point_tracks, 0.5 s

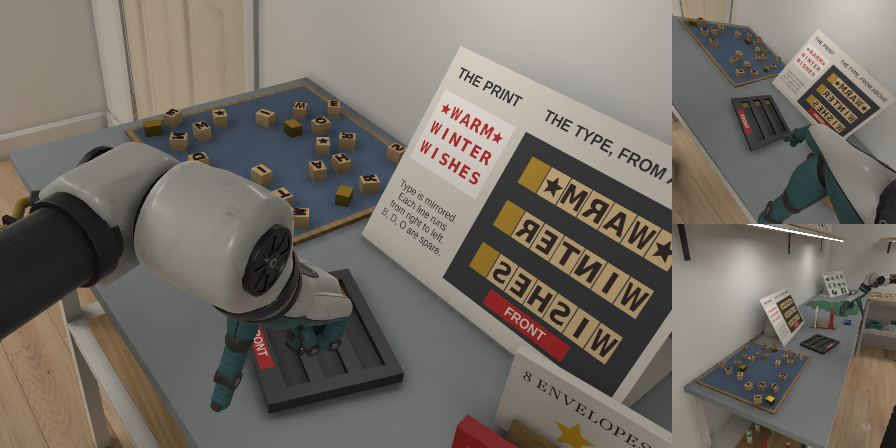R -59 115 602, -19 80 57, 55 -40 73, 96, tips 15 -12 123, 24 105 124, 6 106 125, -10 40 66, -22 39 60. Base. Camera 635, 6 -80 -60
0: (287.8, 247.9, 0.533)
1: (222.1, 394.8, 0.560)
2: (306.2, 322.1, 0.645)
3: (0.015, -0.012, 0.123)
4: (0.024, 0.105, 0.124)
5: (0.006, 0.106, 0.125)
6: (-0.010, 0.040, 0.066)
7: (-0.022, 0.039, 0.060)
base: (0.000, 0.000, 0.000)

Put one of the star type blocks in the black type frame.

0: (229.8, 205.8, 0.570)
1: (194.1, 354.4, 0.596)
2: (253.1, 275.3, 0.686)
4: (0.023, 0.106, 0.124)
7: (-0.021, 0.040, 0.059)
